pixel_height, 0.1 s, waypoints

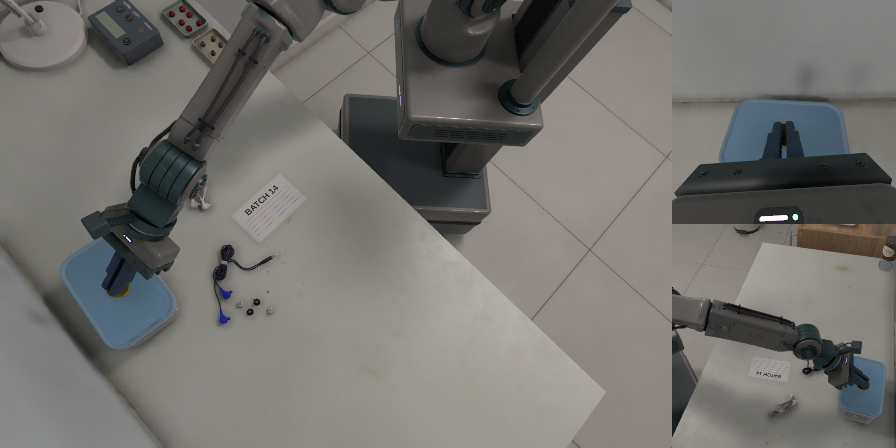R -276 705 136, -50 66 -56, -76 -1 66, 6. Camera 799, 9 94 33, 100 -9 0

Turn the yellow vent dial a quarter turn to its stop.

R115284088502473498501
